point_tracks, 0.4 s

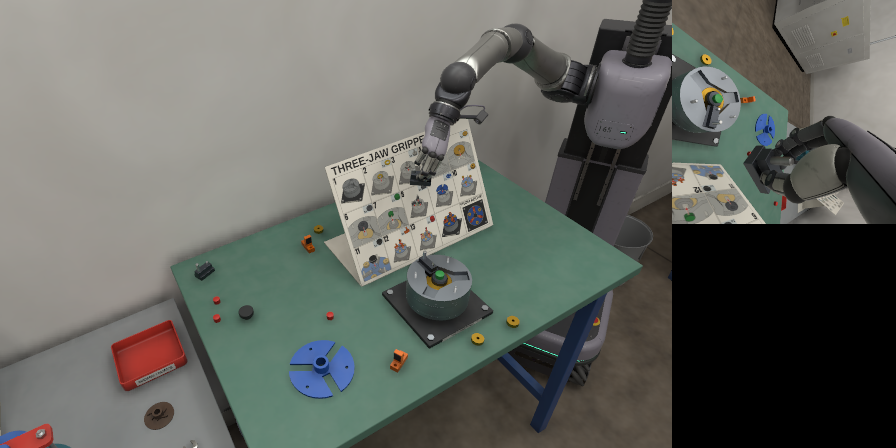R 186 -109 1032, -32 67 67, -19 64 -74, 11, tips 14 27 104, 20 51 106, 6 51 105, -8 36 46. Base. Camera 1721, -5 -77 -64
0: (448.8, 126.6, 0.952)
1: (422.5, 167.8, 1.044)
2: (421.7, 176.0, 1.021)
3: (0.014, 0.027, 0.104)
4: (0.020, 0.051, 0.106)
5: (0.006, 0.051, 0.105)
6: (-0.008, 0.036, 0.046)
base: (0.000, 0.000, 0.000)

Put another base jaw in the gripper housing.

0: (477.6, 173.6, 0.932)
1: (447.5, 214.3, 1.016)
2: (448.2, 220.4, 1.001)
3: (0.016, 0.046, 0.096)
4: (0.018, 0.038, 0.101)
5: (0.004, 0.042, 0.101)
